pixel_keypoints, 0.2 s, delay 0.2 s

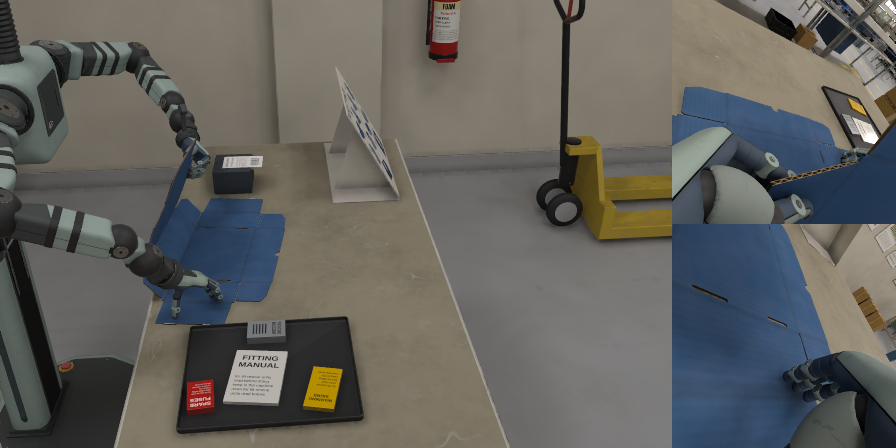R -316 182 1611, 4 85 52, 75 -37 55, 81, tips 12 -11 103, 18 89 104, 3 90 105, -10 90 102. L -381 -143 1875, -24 61 -76, -89 -45 -8, 0, tips 13 -31 104, 18 -40 104, 4 -41 104, -10 -42 102. Base. Camera 975, -1 -86 -50

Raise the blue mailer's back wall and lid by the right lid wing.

R351560503341638505376612502t503511503i500499500m499499501 L358372496339409498346412497t505462475i498517491m500511493r502509495 B500500500
